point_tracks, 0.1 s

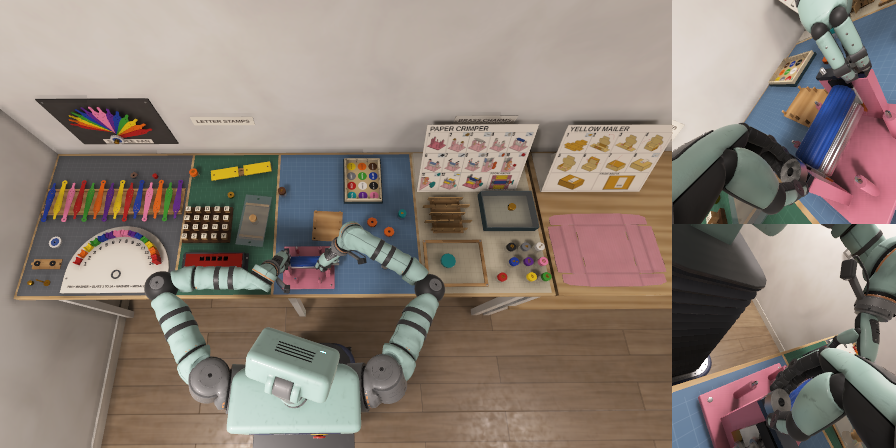R -28 148 1319, 0 36 93, -91 38 -14, 17, tips 7 24 104, 21 52 104, 8 57 105. L -185 147 1320, -1 37 93, -31 88 -35, 16, tips 17 -25 104, 19 -57 105, 5 -51 103. Base. Camera 1420, 0 -37 -93
0: (326.1, 255.0, 1.207)
1: (331.8, 262.5, 1.321)
2: (322.2, 266.6, 1.316)
3: (0.007, 0.024, 0.104)
4: (0.021, 0.052, 0.104)
5: (0.008, 0.057, 0.105)
10: (278.7, 254.6, 1.208)
11: (281.1, 269.0, 1.313)
12: (284.8, 259.6, 1.326)
13: (0.017, -0.025, 0.104)
14: (0.019, -0.057, 0.105)
15: (0.005, -0.051, 0.103)
base: (0.000, 0.000, 0.000)

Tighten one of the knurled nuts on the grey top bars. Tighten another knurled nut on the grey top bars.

0: (326.1, 254.3, 1.207)
1: (329.8, 263.8, 1.319)
2: (323.6, 264.1, 1.318)
3: (0.019, 0.059, 0.086)
4: (0.017, 0.039, 0.099)
5: (0.005, 0.037, 0.096)
10: (279.2, 254.6, 1.209)
11: (281.8, 266.5, 1.317)
12: (285.7, 262.1, 1.323)
13: (0.016, -0.059, 0.086)
14: (0.018, -0.036, 0.097)
15: (0.005, -0.040, 0.097)
